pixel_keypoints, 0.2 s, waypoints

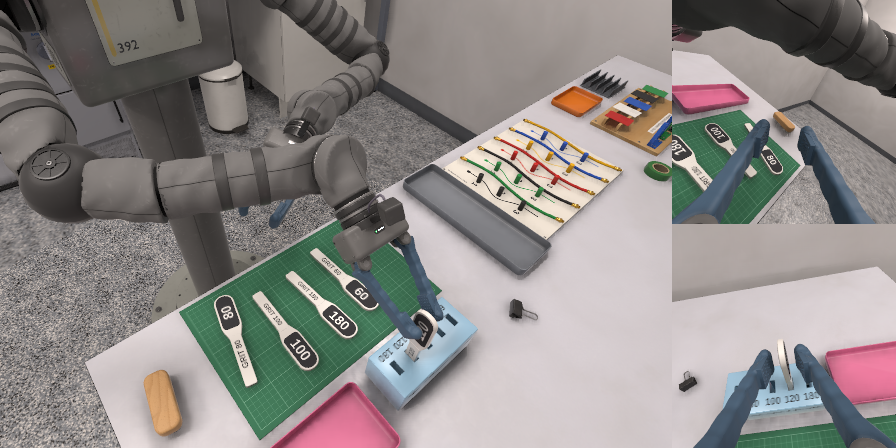R 118 134 549, 50 87 -1, -77 44 -46, 28. L -125 -21 655, -31 81 -50, -92 -39 -5, 38. Camera 650, 5 -67 -74

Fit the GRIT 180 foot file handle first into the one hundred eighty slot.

R539528500593625499570653500 L452401502409469502441489502
